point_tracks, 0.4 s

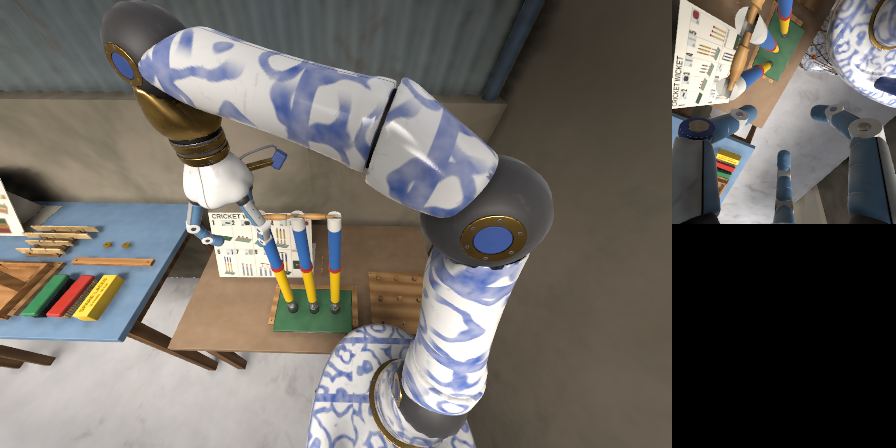R -164 10 397, 1 66 75, -3 75 -66, 69, tips 0 -43 146, 37 21 147, -37 21 146. Base. Camera 918, 0 -66 -75
0: (214.8, 172.2, 0.307)
1: (249.6, 210.6, 0.426)
2: (234.3, 249.5, 0.367)
3: (0.000, -0.043, 0.146)
4: (0.037, 0.021, 0.147)
5: (-0.037, 0.021, 0.146)
base: (0.000, 0.000, 0.000)

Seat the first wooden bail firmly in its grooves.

0: (232.7, 158.2, 0.329)
1: (261.1, 198.5, 0.448)
2: (248.3, 233.4, 0.389)
